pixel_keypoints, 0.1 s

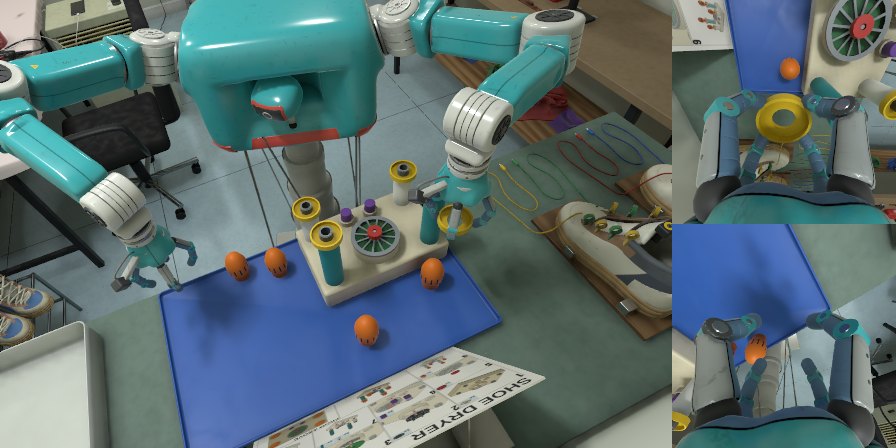R -323 94 806, 10 60 79, -54 -64 55, 66, tips 0 -40 123, 40 0 123, 0 40 123, -39 0 123. L 209 -11 719, 9 60 80, -94 -22 27, 54, tips 0 34 123, 34 0 123, 0 -34 123, -34 0 123. Base. Camera 1631, -9 -60 -80

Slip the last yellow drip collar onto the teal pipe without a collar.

R307517500344595498329545502t500500500i500500500m500500500r500500500 L621370505594443502628453507t500491498i486500496m500514496r514500496 B500500500
